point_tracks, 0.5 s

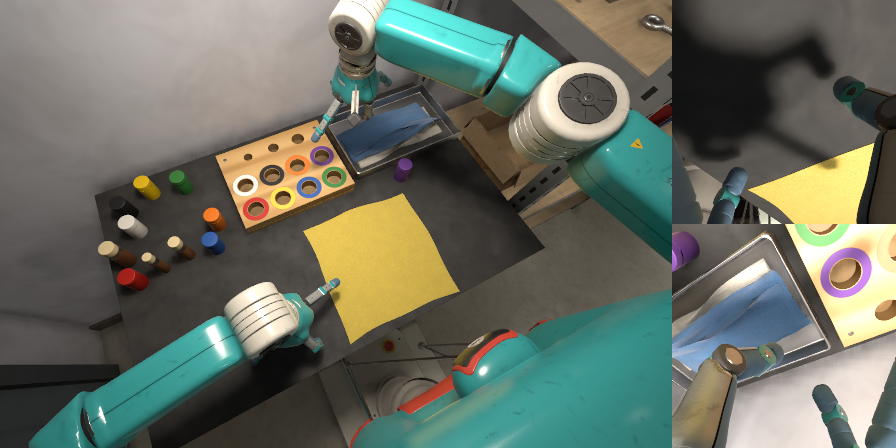R 36 -225 637, 2 26 96, -67 -72 21, 37, tips 0 -10 123, 101 0 103, 0 41 123, -93 0 110. L -70 178 586, 10 29 95, -68 -68 28, 89, tips 0 52 123, 101 0 103, 0 -51 124, -98 0 107. Base. Camera 642, 4 -40 -91
0: (355.8, 67.5, 0.521)
1: (362.7, 120.6, 0.631)
2: (343.4, 102.3, 0.643)
3: (0.000, -0.010, 0.123)
4: (0.101, 0.000, 0.103)
5: (0.000, 0.041, 0.123)
6: (-0.093, 0.000, 0.110)
10: (280.4, 318.7, 0.472)
11: (278.7, 297.3, 0.602)
12: (316.9, 342.2, 0.571)
13: (0.000, 0.052, 0.123)
14: (0.101, 0.000, 0.103)
15: (0.000, -0.051, 0.124)
16: (-0.098, 0.000, 0.107)
base: (0.000, 0.000, 0.000)

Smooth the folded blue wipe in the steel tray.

0: (379.9, 65.7, 0.558)
1: (381.1, 120.0, 0.664)
2: (365.2, 101.4, 0.680)
4: (0.101, 0.000, 0.104)
6: (-0.096, 0.000, 0.108)
10: (280.4, 318.8, 0.472)
11: (278.8, 297.4, 0.602)
12: (316.9, 342.3, 0.571)
13: (0.000, 0.051, 0.123)
16: (-0.098, 0.000, 0.106)
